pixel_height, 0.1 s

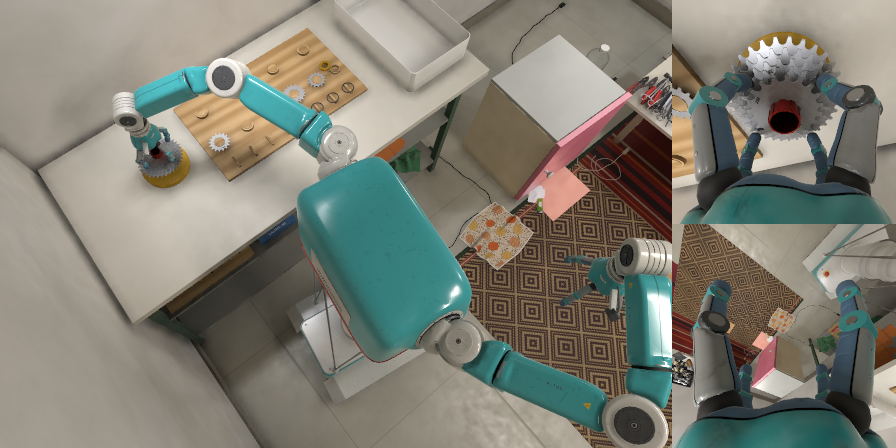R 552 1050 268, 0 100 0, -49 0 87, 126, tips 0 -73 123, 72 0 123, 0 72 123, -72 0 123. L -556 1240 734, -1 100 0, -46 0 -89, 90, tips 0 52 123, 52 0 123, 0 -52 123, -52 0 123. Base. Camera 1332, -1 93 37, 100 1 0

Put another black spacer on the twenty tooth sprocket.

R589286282r500500500 L155150100500500500495t500495500i496500500m500503500r504500500 B500500500
